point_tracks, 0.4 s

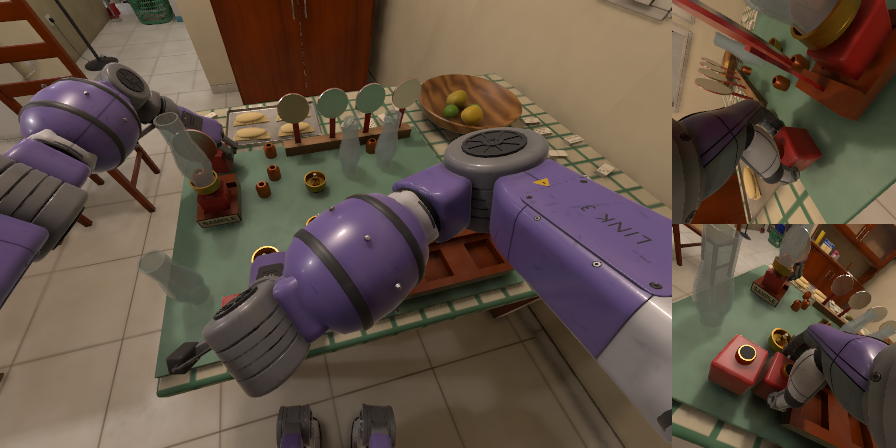R -103 125 430, 0 57 82, -21 -81 55, 55, tips 15 11 124, 24 82 126, 6 80 126, -10 40 67. L -317 -187 644, -17 17 97, -98 -3 -17, 53, tips 15 -14 124, 23 -82 125, 6 -82 125, -10 -40 64. Base. Head 0 56. Camera 486, 0 -57 -82
0: (258.9, 265.1, 0.331)
1: (277.9, 315.9, 0.409)
2: (274.7, 274.5, 0.450)
3: (0.015, 0.011, 0.124)
4: (0.024, 0.082, 0.126)
5: (0.006, 0.080, 0.126)
6: (-0.010, 0.040, 0.067)
10: (197.1, 126.8, 0.527)
11: (199.2, 150.7, 0.638)
12: (228.9, 152.9, 0.650)
13: (0.015, -0.014, 0.124)
14: (0.023, -0.082, 0.125)
15: (0.006, -0.082, 0.125)
16: (-0.010, -0.040, 0.064)
base: (0.000, 0.000, 0.000)
head: (-0.001, 0.970)

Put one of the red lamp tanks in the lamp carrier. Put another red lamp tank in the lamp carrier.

0: (258.8, 264.9, 0.331)
1: (277.8, 314.8, 0.410)
2: (274.8, 275.3, 0.449)
3: (0.015, 0.014, 0.124)
4: (0.024, 0.076, 0.126)
5: (0.007, 0.079, 0.125)
10: (190.9, 111.2, 0.497)
11: (197.7, 139.3, 0.609)
12: (222.1, 141.2, 0.618)
13: (0.016, -0.031, 0.122)
14: (0.023, -0.072, 0.125)
15: (0.006, -0.072, 0.124)
16: (-0.010, -0.040, 0.059)
head: (-0.002, 0.968)
